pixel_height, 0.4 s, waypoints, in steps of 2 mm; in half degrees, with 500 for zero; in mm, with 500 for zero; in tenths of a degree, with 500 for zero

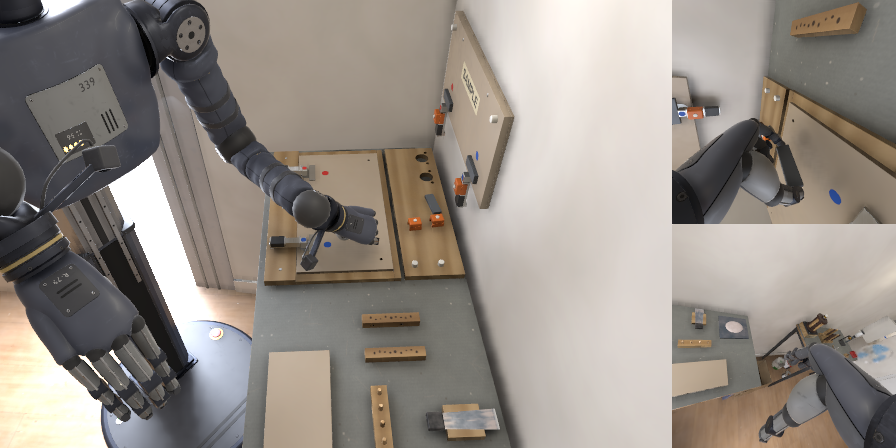R -220 481 272, 0 100 0, 77 0 -63, 96, tips 15 -12 123, 21 106 124, 4 106 125, -13 107 122, -28 104 102. L 37 861 790, -3 78 63, -97 -18 16, 43, tips 15 -5 125, 15 -83 126, 7 -44 65, -10 -40 58, -21 -40 53. Base. Camera 1783, -1 72 69, 100 1 0

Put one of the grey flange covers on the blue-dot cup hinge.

R131355651 L348234460479520520485t501485500i501514499m500499497r499499499l500499499
